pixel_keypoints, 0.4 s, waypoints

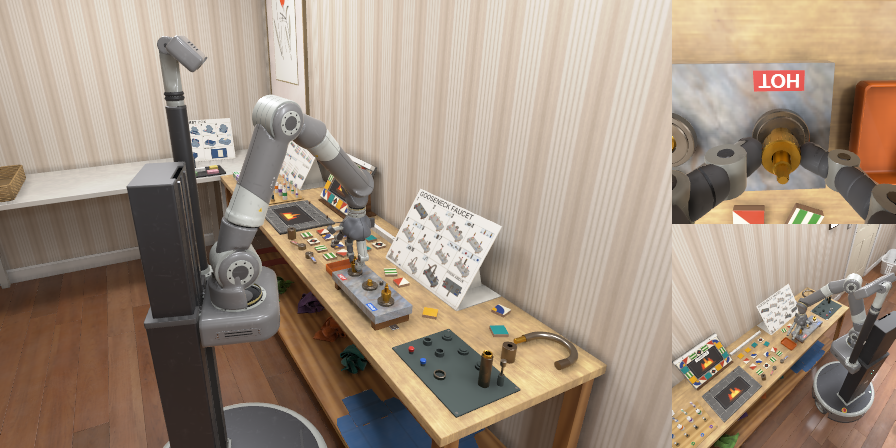R 65 127 1550, -1 91 42, -38 -39 84, 24, tips 0 -27 175, 30 123 159, 0 20 177, -30 122 159. Base. Camera 822, -1 -92 -39

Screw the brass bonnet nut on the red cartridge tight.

R518507500517557504519551496t500519493i500486511m500474488r500488510 B500500500
